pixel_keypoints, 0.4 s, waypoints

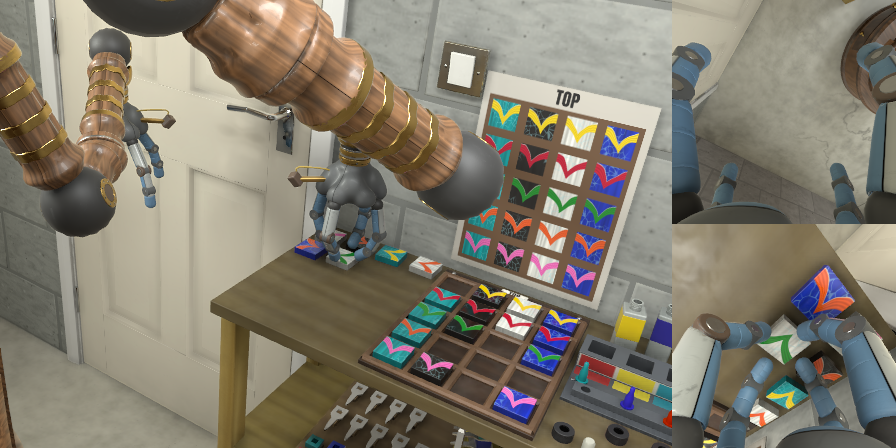R 17 44 1334, -10 89 44, 52 -33 79, 48, tips 0 -34 179, 34 0 179, 0 34 179, -34 0 179. L -465 -87 1447, -10 89 44, 78 34 -52, 195, tips 0 110 179, 110 0 179, 0 -110 179, -110 0 179. Base. Camera 1461, 10 -89 -44

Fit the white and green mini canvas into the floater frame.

R513454502500544507514530498t500509500i492500500m500492500r508500500 L279358500314462500252415500 B500500500
